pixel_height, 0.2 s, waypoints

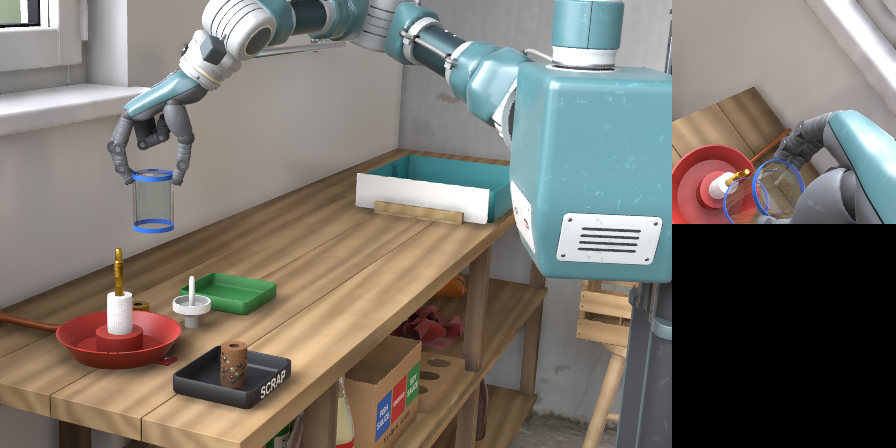R -224 257 1240, -1 100 0, -100 -1 1, 45, tips 15 17 124, 24 77 125, 6 77 125, -10 41 57, -21 41 51. Base. Camera 502, 1 25 97, 100 -4 0

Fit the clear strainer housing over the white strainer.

R120188224500498501485t501516498i499492499m500491498r499501499l500500500 B500500500
